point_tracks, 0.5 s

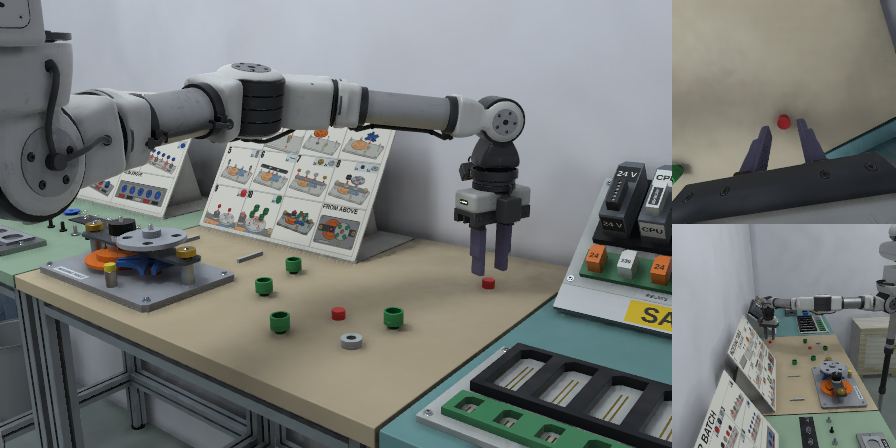R 238 63 1025, 1 97 26, 87 -14 47, 36. Base. Camera 368, -2 -97 -26
0: (492.5, 187.7, 0.994)
1: (474.8, 266.6, 1.012)
2: (502.3, 260.5, 1.038)
base: (0.000, 0.000, 0.000)

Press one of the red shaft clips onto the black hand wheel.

0: (491.6, 200.3, 0.999)
1: (474.1, 278.5, 1.017)
2: (501.4, 272.1, 1.043)
